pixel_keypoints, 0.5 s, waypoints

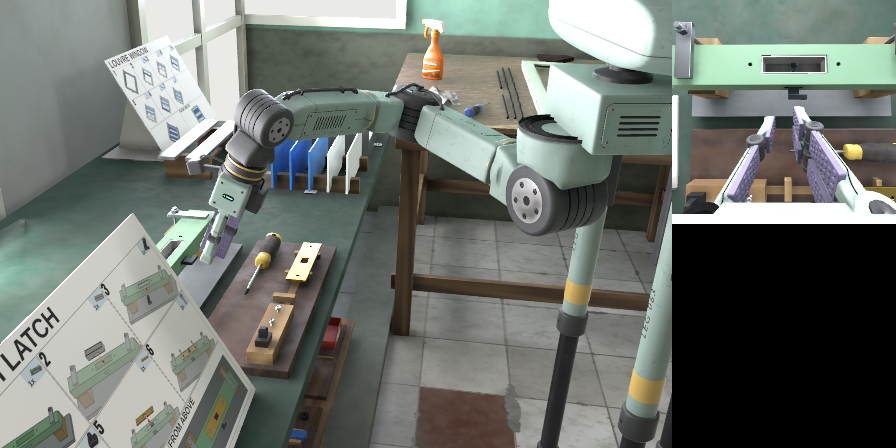R -205 41 1159, -39 81 43, 17 -39 90, 22. Base. Camera 1419, 1 -91 -41

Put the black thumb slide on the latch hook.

R453505371415609378422590377 B500500500
